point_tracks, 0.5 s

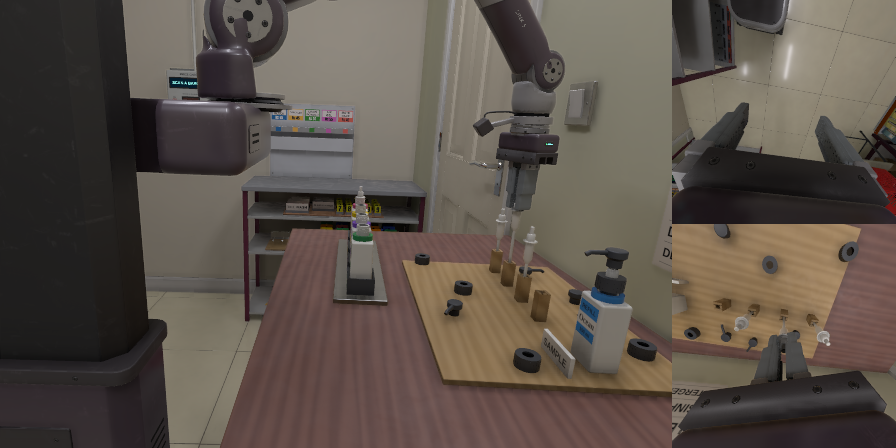R 333 -40 758, -3 97 26, -32 -25 91, 12. L -568 -234 963, -4 97 25, -100 -3 -2, 94. Base. Camera 310, 4 -97 -25
0: (527.6, 133.9, 0.727)
1: (524.1, 202.9, 0.743)
2: (511.5, 199.3, 0.772)
10: (84.2, 67.4, 0.933)
11: (65.2, 121.3, 0.962)
12: (114.9, 123.2, 0.964)
base: (0.000, 0.000, 0.000)

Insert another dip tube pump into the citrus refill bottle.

0: (475.9, 102.4, 0.752)
1: (472.7, 169.7, 0.770)
2: (463.6, 167.7, 0.796)
10: (84.1, 67.3, 0.933)
11: (65.1, 121.3, 0.962)
12: (114.8, 123.2, 0.964)
